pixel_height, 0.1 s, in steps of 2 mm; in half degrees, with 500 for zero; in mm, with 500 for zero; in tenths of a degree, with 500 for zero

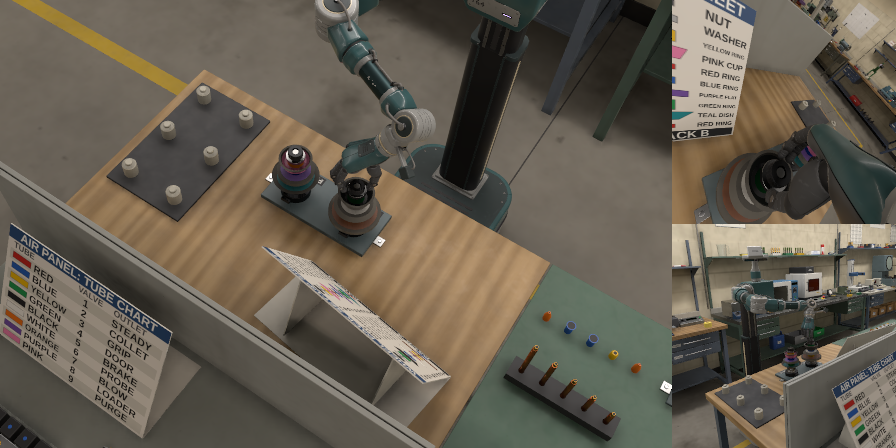R 99 1478 1008, -2 100 -1, -100 -2 -4, 44, tips 16 17 124, 22 75 125, 6 76 125, -10 41 60, -22 40 54. Base. Camera 2506, 3 85 52, 100 -4 0

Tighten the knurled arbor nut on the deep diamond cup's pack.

R356184514500500500498t499502500i501499500m500499500r499501503l500499504 B500500500
